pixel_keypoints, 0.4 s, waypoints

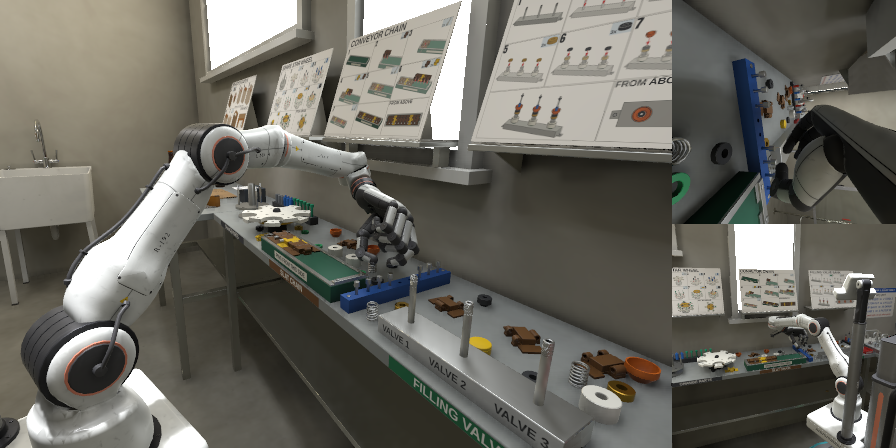R 97 91 790, -27 87 -42, 87 3 -50, 8, tips 25 45 154, 25 88 156, 9 61 105, -14 57 94, -31 56 84. Base. Camera 364, 1 -97 -25

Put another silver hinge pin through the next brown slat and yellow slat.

R564498501544566501559569496t500500500i501499500m500500500r500500499l500500500 B500500500
